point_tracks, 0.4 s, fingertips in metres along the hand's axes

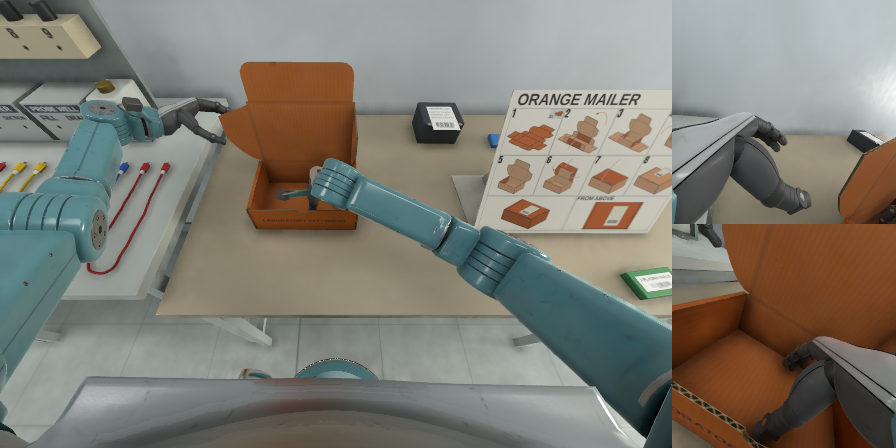R -60 -60 617, -24 50 83, 2 -86 52, 88, tips 15 -5 124, 21 98 126, 4 100 125. L -275 -242 604, 86 29 41, -6 87 -49, 72, tips 15 -3 124, 21 -90 125, 4 -90 125. Base. Head 1 57. Camera 501, 0 -55 -84
0: (320.7, 167.0, 0.517)
1: (310.0, 217.3, 0.589)
2: (313.1, 183.1, 0.645)
3 thumb: (0.015, -0.005, 0.124)
4 index: (0.021, 0.098, 0.126)
5 middle: (0.004, 0.100, 0.125)
10: (170.1, 102.8, 0.555)
11: (219.6, 139.5, 0.581)
12: (230.0, 114.4, 0.626)
13 thumb: (0.015, -0.003, 0.124)
14 index: (0.021, -0.090, 0.125)
15 middle: (0.004, -0.090, 0.125)
base: (0.000, 0.000, 0.000)
head: (0.017, 0.991)

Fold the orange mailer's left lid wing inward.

0: (321.2, 171.9, 0.528)
1: (310.7, 220.9, 0.600)
2: (313.9, 186.9, 0.657)
3 thumb: (0.015, -0.004, 0.124)
4 index: (0.021, 0.098, 0.125)
5 middle: (0.003, 0.102, 0.126)
10: (186.9, 105.8, 0.551)
11: (235.9, 142.7, 0.577)
12: (245.3, 117.1, 0.622)
